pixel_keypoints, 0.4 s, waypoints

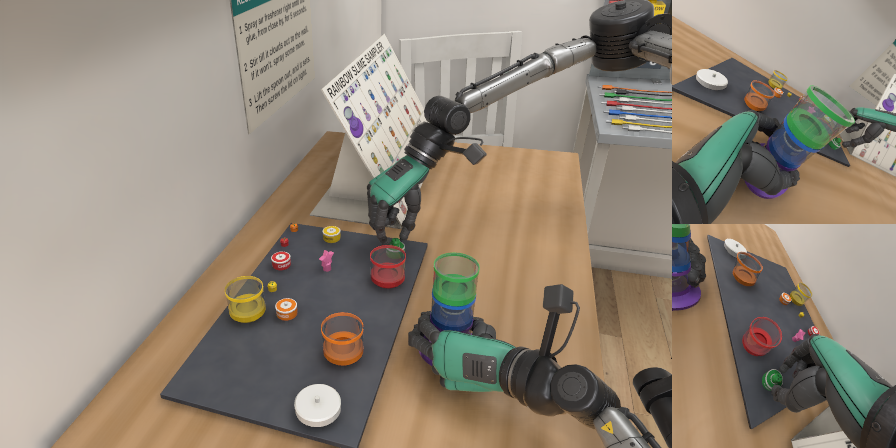R 102 21 927, 4 85 52, -90 26 -35, 11, tips 15 28 124, 15 65 125, 7 43 74, -10 40 66, -21 39 59. L 155 137 749, -1 -18 98, 100 -6 -1, 39, tips 15 -16 124, 24 -68 125, 6 -73 125, -10 -44 55, -22 -42 51. Base. Camera 558, -4 -85 -53

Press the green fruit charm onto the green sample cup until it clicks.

R550415481559506484541514481t500500500i500500500m500500500r500500500l500500500 L630701500625643500593646500t501465490i498517495m500515495r500500500l500500500 B500500500
